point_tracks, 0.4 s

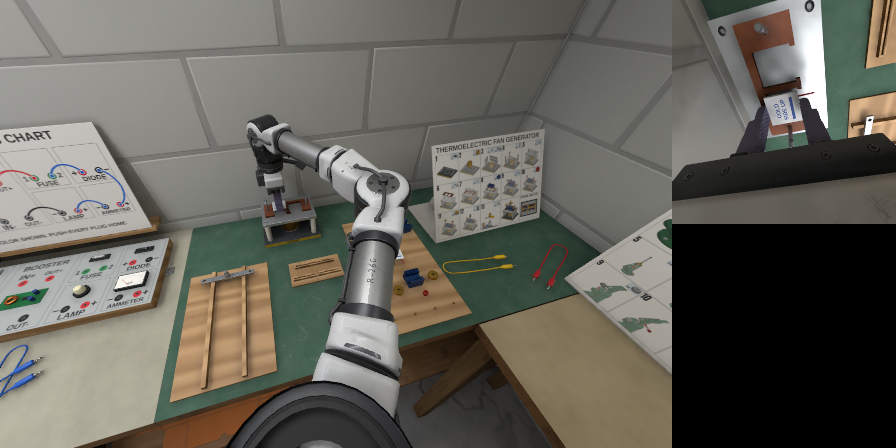R -176 -65 757, 0 72 69, 28 67 -69, 39. Base. Camera 589, 0 -72 -69
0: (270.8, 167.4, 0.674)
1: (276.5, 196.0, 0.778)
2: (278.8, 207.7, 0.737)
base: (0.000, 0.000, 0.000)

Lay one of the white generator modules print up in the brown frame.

0: (271.1, 168.7, 0.677)
1: (276.9, 197.5, 0.779)
2: (279.0, 208.2, 0.741)
